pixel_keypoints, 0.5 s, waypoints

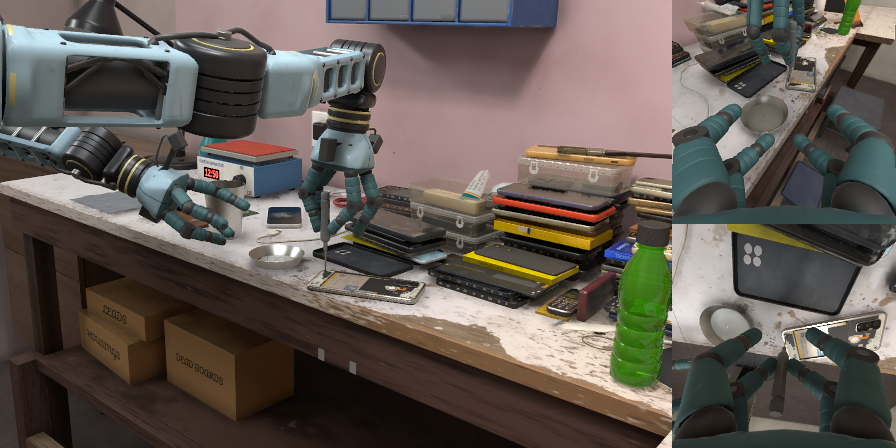R -2 -1 1040, -13 97 22, 83 23 -51, 44, tips 19 -30 131, 19 30 131, -19 10 129, -19 -14 131. L -160 0 1065, 89 46 -3, -17 27 -95, 87, tips 19 52 131, 19 -51 131, -19 -18 131, -19 18 131. Camera 1070, 1 -96 -27

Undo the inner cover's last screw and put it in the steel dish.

R499372511468493491515500519i500500500m500485493r500518492 L318442500379512502401485498t500500500i500500500m500500499r500500499
